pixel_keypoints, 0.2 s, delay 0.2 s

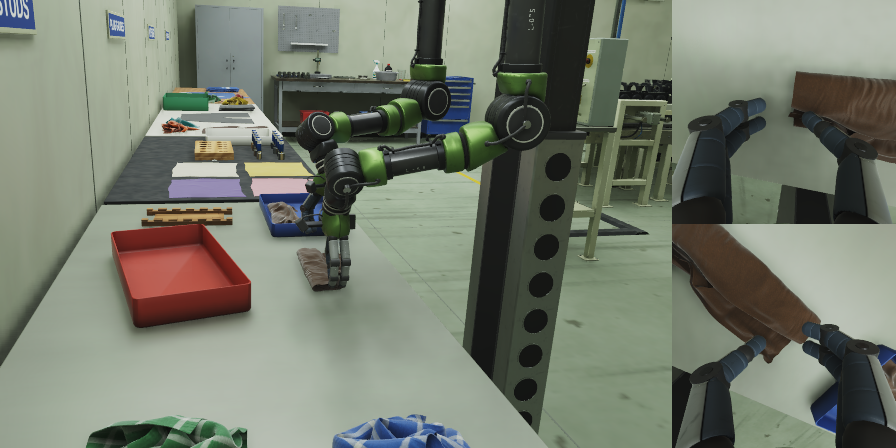R -36 15 1411, -20 94 28, -82 -31 47, 40, tips 0 -29 145, 12 28 147, -12 28 147. L -3 111 1243, -1 99 15, -21 -15 97, 40, tips 0 29 146, 12 -28 147, -12 -28 147. Base. Camera 1316, 4 -96 -29

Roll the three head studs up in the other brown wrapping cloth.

R494437500495515499473501501t500500500i500501500m500500500 L502498504498576506505587501t500500500i500500500m500500500 B500500500
